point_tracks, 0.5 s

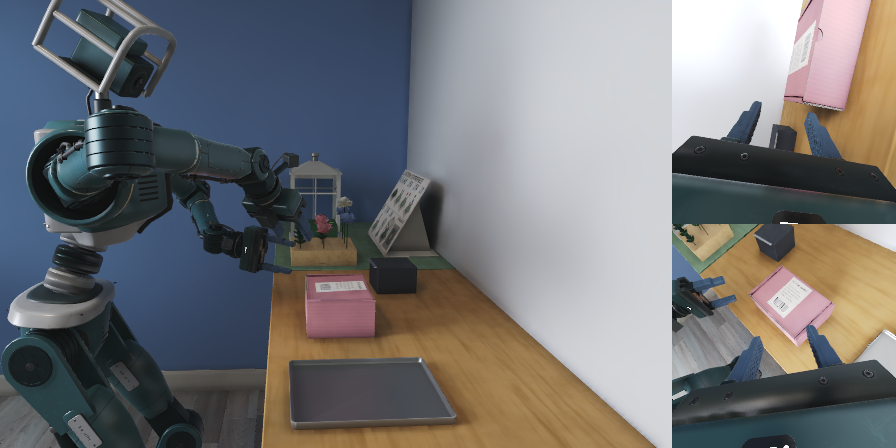R -87 17 1229, 34 58 74, 87 10 -48, 59. L -120 84 1508, 93 21 -29, -16 97 19, 60. Base. Camera 473, 1 -98 -18
0: (267.6, 195.1, 1.140)
1: (276.2, 229.4, 1.248)
2: (308.9, 233.5, 1.210)
10: (244.5, 245.9, 1.543)
11: (284.9, 271.6, 1.516)
12: (289.4, 241.0, 1.501)
base: (0.000, 0.000, 0.000)

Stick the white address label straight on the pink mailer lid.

0: (266.3, 193.0, 1.133)
1: (274.9, 227.8, 1.240)
2: (307.8, 231.9, 1.202)
10: (247.3, 238.1, 1.577)
11: (285.7, 263.6, 1.544)
12: (290.2, 233.6, 1.528)
